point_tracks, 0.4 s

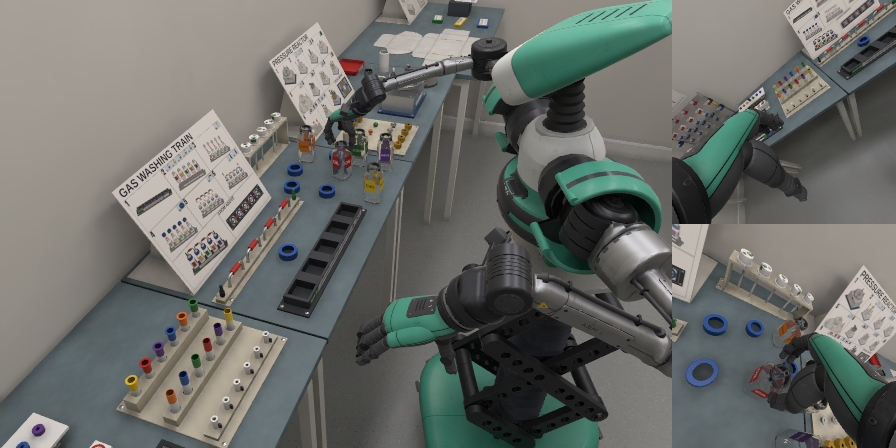R 15 -241 1595, 2 78 62, -77 -39 51, 56, tips 15 12 124, 24 83 125, 6 83 125, -10 40 66, -21 39 59. L 103 185 750, 2 79 62, 94 19 -28, 96, tips 15 12 123, 21 -106 124, 4 -106 125, -13 -107 122, -28 -104 102. Base. Camera 908, -2 -79 -62
0: (339.4, 105.4, 1.520)
1: (350.1, 146.3, 1.576)
2: (330.4, 138.4, 1.615)
3: (0.015, 0.012, 0.124)
4: (0.024, 0.083, 0.125)
5: (0.006, 0.083, 0.125)
6: (-0.010, 0.040, 0.066)
7: (-0.021, 0.039, 0.059)
10: (413.7, 294.5, 0.676)
11: (449.4, 365.6, 0.734)
12: (368.5, 344.0, 0.767)
13: (0.015, 0.012, 0.123)
14: (0.021, -0.106, 0.124)
15: (0.004, -0.106, 0.125)
16: (-0.013, -0.107, 0.122)
17: (-0.028, -0.104, 0.102)
base: (0.000, 0.000, 0.000)

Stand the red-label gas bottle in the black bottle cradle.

0: (339.7, 118.4, 1.545)
1: (349.4, 158.2, 1.601)
2: (330.9, 150.3, 1.639)
4: (0.024, 0.081, 0.125)
5: (0.006, 0.081, 0.125)
6: (-0.010, 0.041, 0.066)
10: (413.6, 294.4, 0.676)
11: (449.3, 365.4, 0.734)
12: (368.4, 343.9, 0.767)
